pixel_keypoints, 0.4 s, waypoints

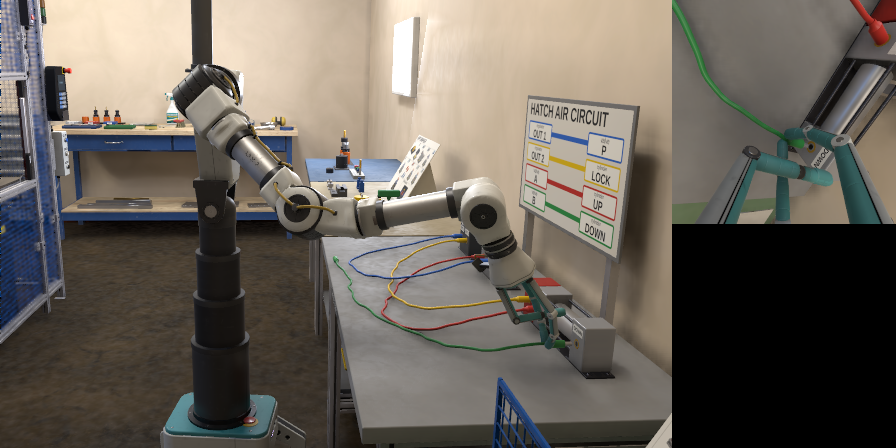R 395 223 1209, 46 86 24, 89 -46 -5, 34, tips 0 53 154, 8 2 200, -7 2 200. Base. Camera 545, 1 -97 -23

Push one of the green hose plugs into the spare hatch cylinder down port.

R687595501694685501727661500t500500499i473496489m527496489 B500500500
